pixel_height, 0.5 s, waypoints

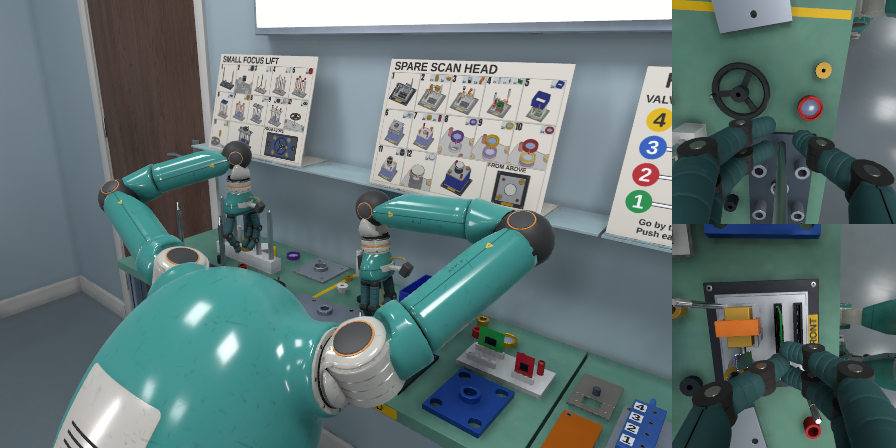R 97 539 913, 9 98 -15, -64 -6 -77, 0, tips 0 -4 145, 12 5 146, -12 4 146. L -239 495 1208, 0 100 -1, -65 0 -76, 14, tips 0 16 146, 12 -15 147, -12 -15 147. Base. Camera 651, 0 34 94, 100 0 0

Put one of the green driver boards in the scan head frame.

R384320116507500504500t500495500i500505500m500505500 L242244156500500500499t500500500i500500500m500500500 B500500500
